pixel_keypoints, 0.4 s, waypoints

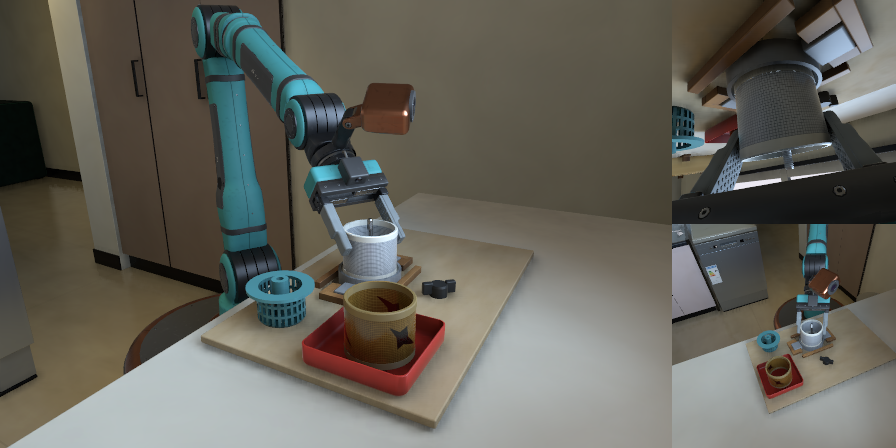R 49 21 691, 37 83 -43, 88 -16 44, 76. Camera 321, -2 -95 -32

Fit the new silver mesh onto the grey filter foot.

R503433505505543507560525504
